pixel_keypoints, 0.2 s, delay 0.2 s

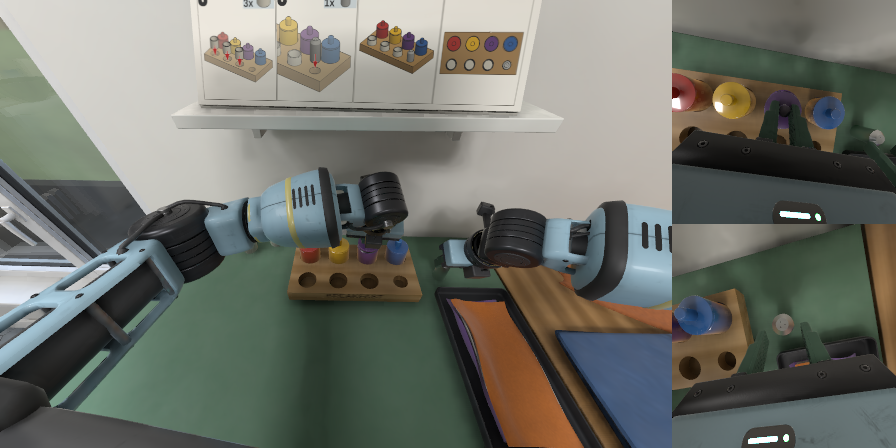R 273 93 534, 1 34 94, 100 2 -2, 46. L 82 37 552, 4 35 93, 100 7 -7, 15. Base. Head 8 42. Camera 507, 0 -74 -67

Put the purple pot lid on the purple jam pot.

R642540500599556500627557500 L538492508537520507526519506 B500500500 E500500
